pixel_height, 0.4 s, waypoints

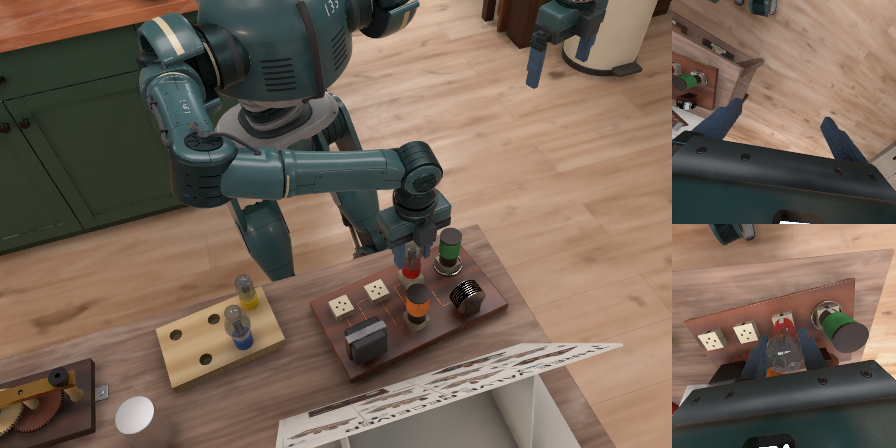R 73 788 599, -1 100 0, 91 1 42, 39. L 337 590 838, 0 100 0, 83 0 55, 110. Base. Camera 884, -6 76 65, 100 7 0

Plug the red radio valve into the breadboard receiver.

R411259083500500500490 L557065294
